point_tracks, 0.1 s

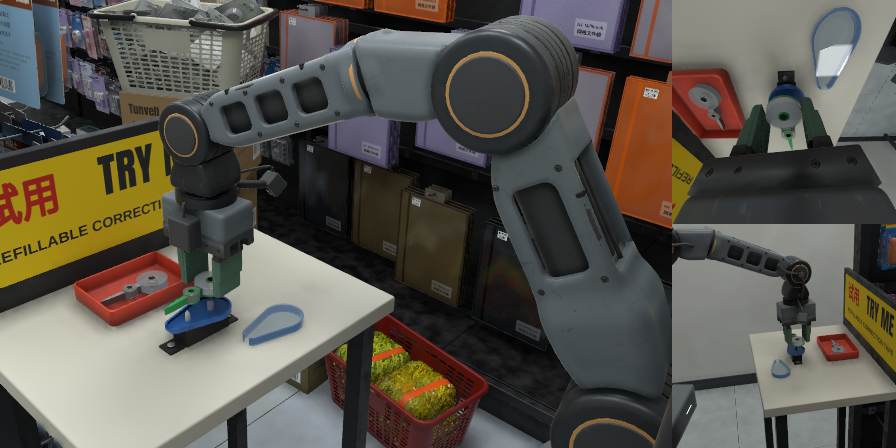R -152 62 815, -4 89 45, 83 28 -48, 41. Base. Camera 497, 4 -89 -45
0: (205.1, 183.6, 0.761)
1: (191.4, 266.8, 0.830)
2: (228.6, 282.6, 0.801)
base: (0.000, 0.000, 0.000)

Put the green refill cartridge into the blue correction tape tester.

0: (203.5, 185.7, 0.756)
1: (194.8, 269.9, 0.824)
2: (222.3, 284.7, 0.796)
